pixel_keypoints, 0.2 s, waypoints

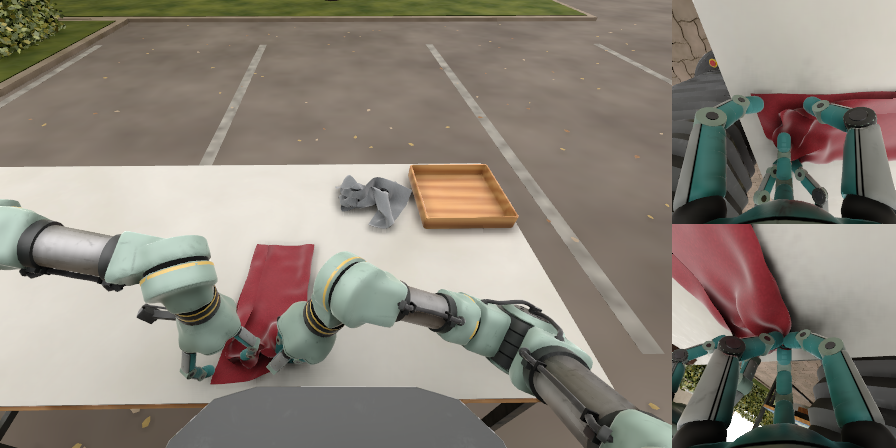R -92 228 548, -47 62 63, 37 78 -50, 2, tips 0 -10 144, 6 4 143, -8 5 144. L -192 221 545, -1 71 71, -42 -65 64, 52, tips 0 34 147, 30 -17 147, -29 -17 146. Base. Head 0 45. Camera 1396, 0 -71 -71

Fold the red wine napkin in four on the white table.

R475651500446687498448701503t500508496i489494494m513492492 L371644518387669512394720519t500500500i500500500m500500500 B500500500 E500500
